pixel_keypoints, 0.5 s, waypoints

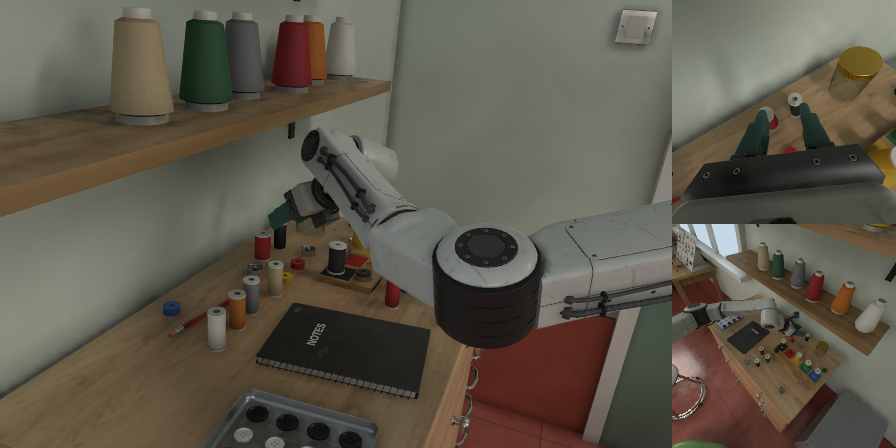R -86 -12 977, -58 32 75, 73 -20 66, 44. Base. Camera 1281, 7 -93 -36

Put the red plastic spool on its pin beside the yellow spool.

R471466481418504483448492484 B500500500
